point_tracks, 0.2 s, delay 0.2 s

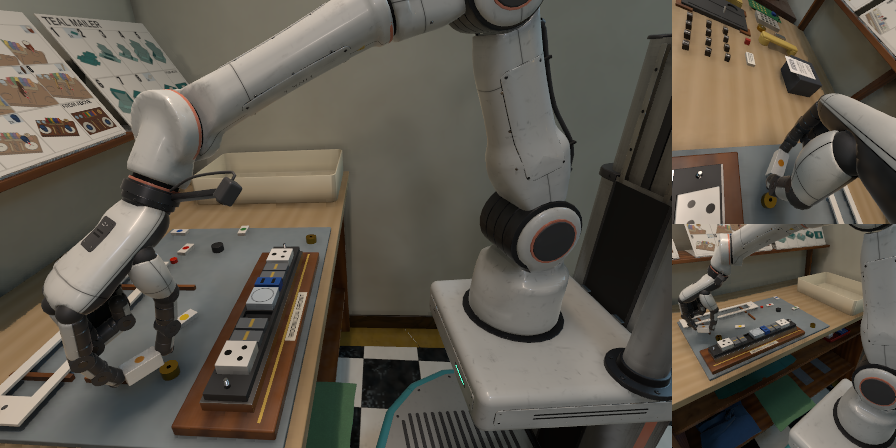R -248 167 445, 6 89 45, -66 37 -65, 21, tips 21 37 176, 21 96 178, 9 62 92, -14 59 82, -31 58 74. Base. Camera 429, -6 -89 -45
0: (103.5, 277.7, 0.391)
1: (153.7, 346.4, 0.458)
2: (120.1, 366.8, 0.431)
3: (0.021, 0.037, 0.176)
4: (0.021, 0.096, 0.178)
5: (0.009, 0.062, 0.092)
6: (-0.014, 0.059, 0.082)
7: (-0.031, 0.058, 0.074)
base: (0.000, 0.000, 0.000)

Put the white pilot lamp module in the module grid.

0: (143.8, 249.2, 0.412)
1: (182.1, 323.3, 0.472)
2: (160.3, 332.3, 0.459)
3: (0.022, 0.054, 0.172)
4: (0.024, 0.078, 0.173)
5: (0.009, 0.064, 0.090)
6: (-0.014, 0.061, 0.079)
7: (-0.031, 0.059, 0.073)
